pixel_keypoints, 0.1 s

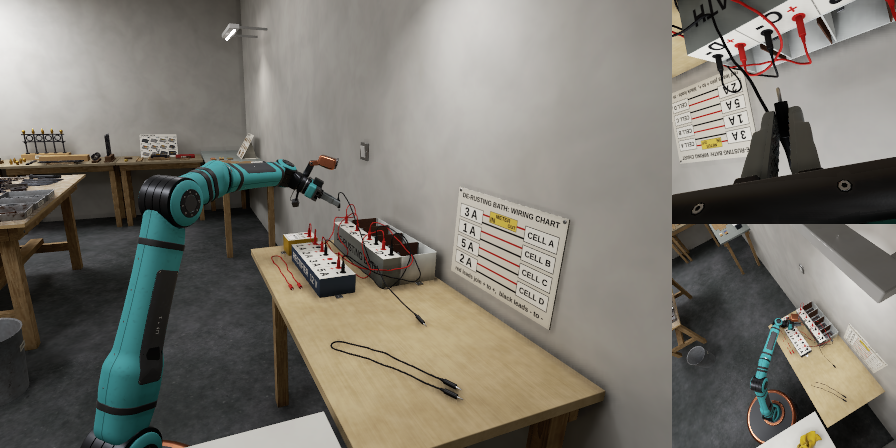R 2 -80 1513, 87 47 14, 0 -29 96, 11. Camera 619, 1 -96 -28

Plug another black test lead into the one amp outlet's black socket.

R459459531486482534486480526
